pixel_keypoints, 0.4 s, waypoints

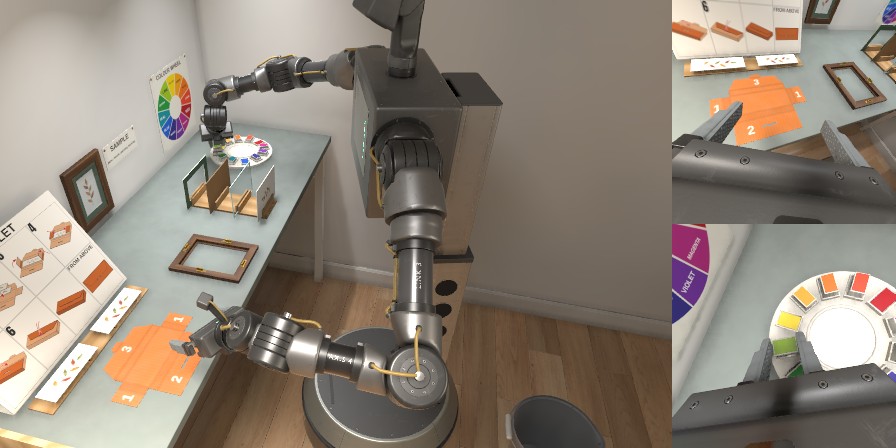R -443 -301 1865, -20 28 94, 96 -16 25, 33. L -288 220 1053, -67 9 74, 64 -43 64, 110. Base. Camera 961, 3 -80 -61

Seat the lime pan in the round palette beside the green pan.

R380360503375383504386381503 L392659499 B500500500
